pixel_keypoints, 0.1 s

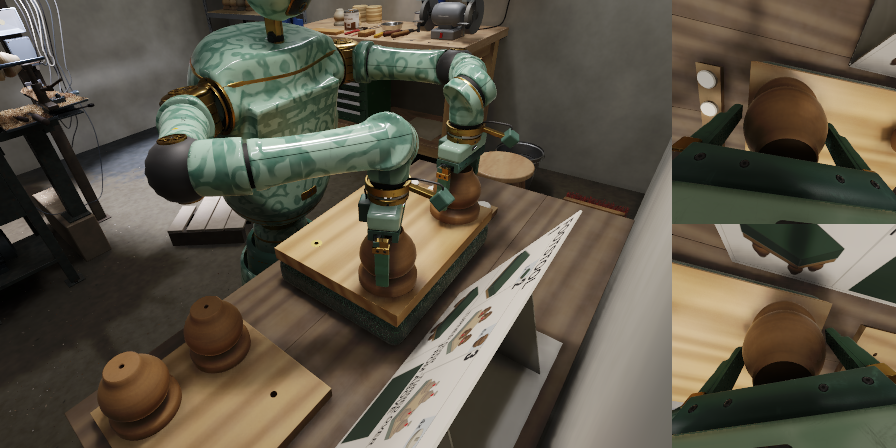R 89 54 668, 7 81 58, -24 58 -78, 110. L 256 -69 821, 7 81 58, -67 47 -57, 110. Base. Camera 568, -7 -81 -58

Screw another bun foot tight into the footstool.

R551457500539512503564582498 L626372499618475484619428515 B500500500
